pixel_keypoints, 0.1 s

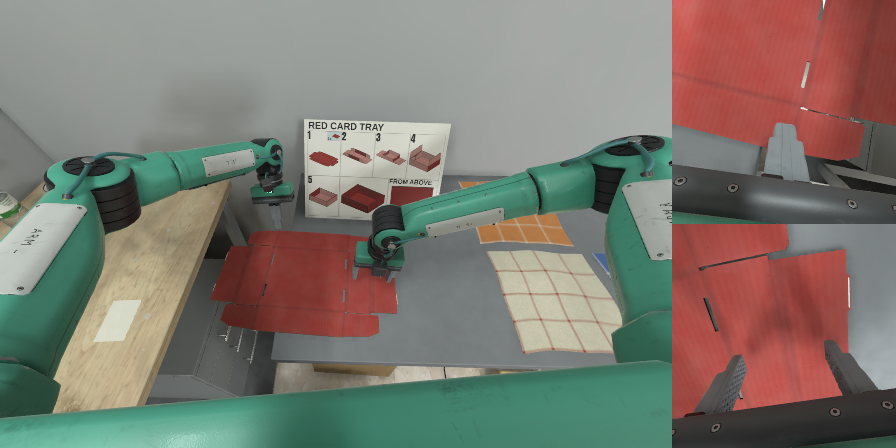R 95 138 708, -7 63 77, 99 10 1, 80. L -169 1 784, 8 91 40, -100 6 6, 0. Base. Head -4 50. Camera 1526, 0 -64 -77

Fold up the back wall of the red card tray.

R527537504502572505539577502 L435440501439499501445499501 B500500500
